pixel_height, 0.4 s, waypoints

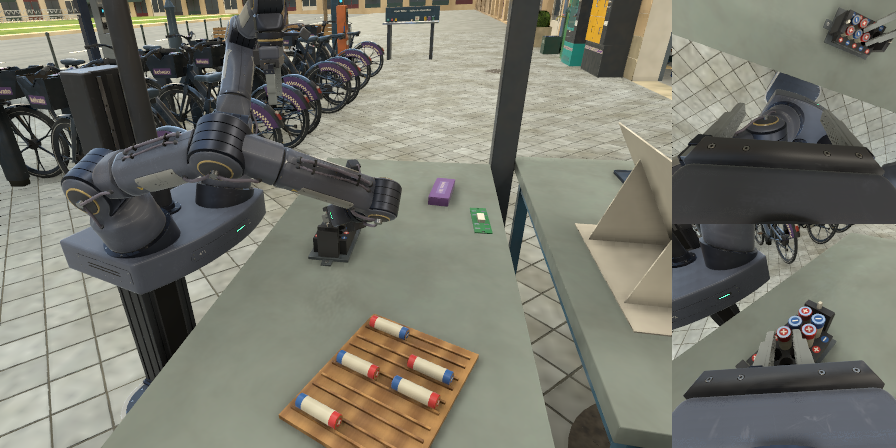R -25 451 929, -45 50 74, 85 0 52, 24. L -165 206 1158, 0 100 -1, 0 -1 -100, 110. Base. Camera 529, -2 45 89, 100 4 0

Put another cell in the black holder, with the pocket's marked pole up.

R331207110491498495500
